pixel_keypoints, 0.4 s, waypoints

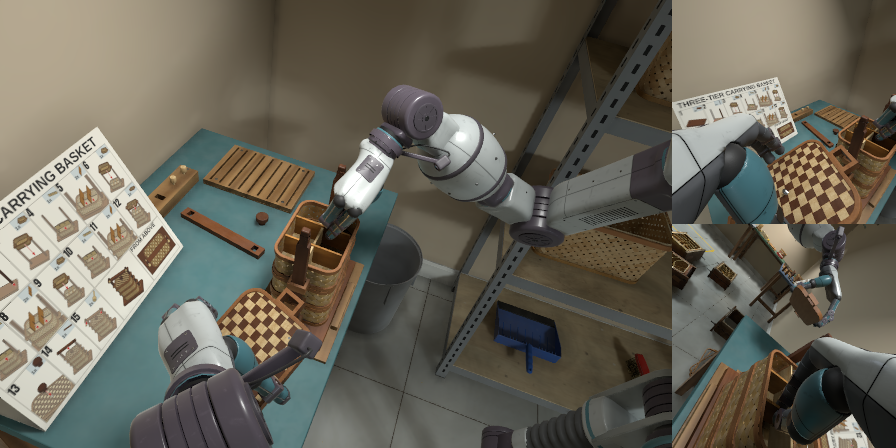R -6 9 858, -45 61 65, -46 46 -76, 0, tips 22 44 153, 25 63 155, 9 56 79. L -128 161 590, 18 37 91, 74 57 -37, 119, tips 23 21 149, 30 -123 154, 7 -117 155. Base. Camera 795, 15 -71 -69

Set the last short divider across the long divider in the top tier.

R528445504t501506498i500499500m500499501 L356666499432738504368639496t499496501i500500500m500510500 B500500500
